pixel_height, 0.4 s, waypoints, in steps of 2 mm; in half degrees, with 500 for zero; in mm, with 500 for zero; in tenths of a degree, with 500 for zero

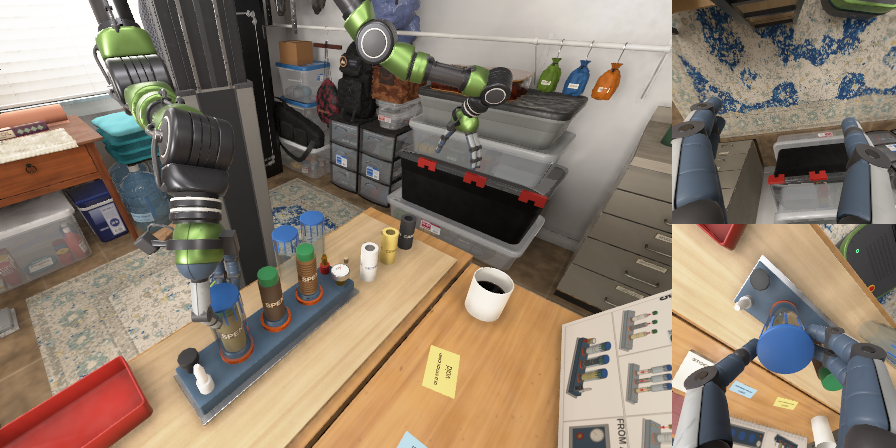R -177 369 308, -1 100 1, -3 -1 100, 48, tips 0 -32 145, 12 33 146, -12 32 146. L 389 413 940, 0 100 0, -55 0 84, 126, tips 0 75 145, 12 -74 147, -12 -74 147. Base. Camera 1383, 0 59 81, 100 1 0

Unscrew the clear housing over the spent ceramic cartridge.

R220301508499461499503t500498500i500503500m500503500 L455155485 B500500500
